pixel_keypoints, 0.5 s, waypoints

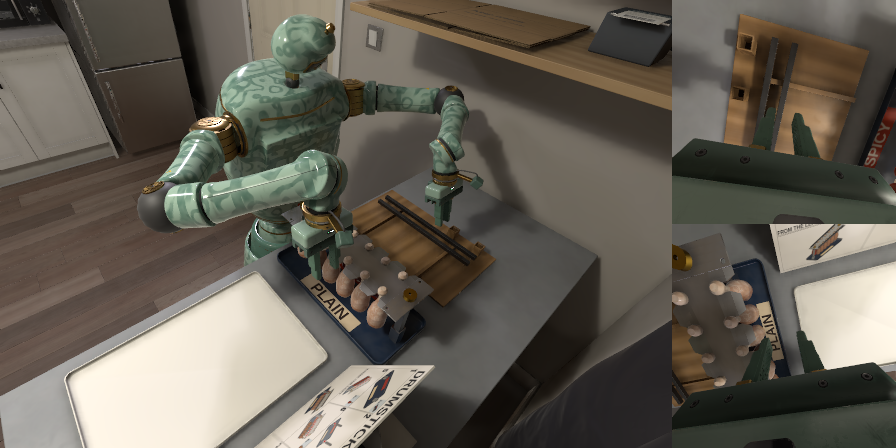R -21 88 682, 2 80 60, -76 40 -51, 36. L 307 -13 974, 11 85 52, -76 41 -51, 24. Base. Camera 754, 6 -73 -68

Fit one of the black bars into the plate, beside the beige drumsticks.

R416497437436557455411577453 L607435500600496500609487500 B500500500
